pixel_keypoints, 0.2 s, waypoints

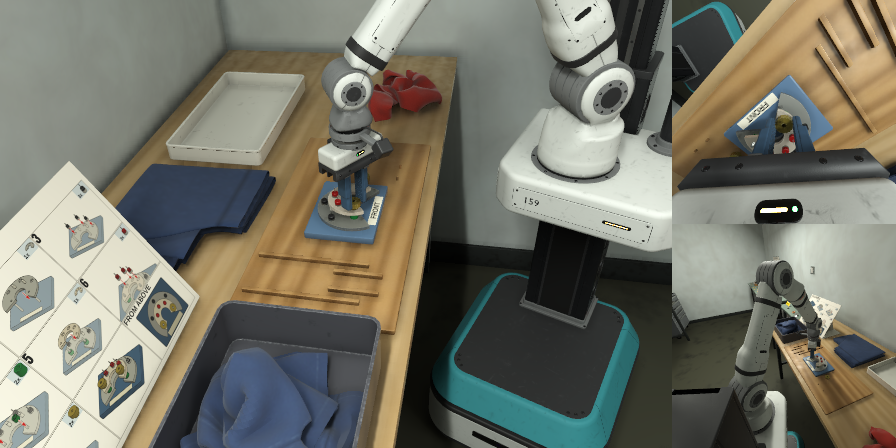R 32 -46 1102, 7 79 62, -75 45 -49, 24. Base. Camera 721, -6 -78 -62

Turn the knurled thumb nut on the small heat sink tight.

R514375501522459492512462510 B500500500
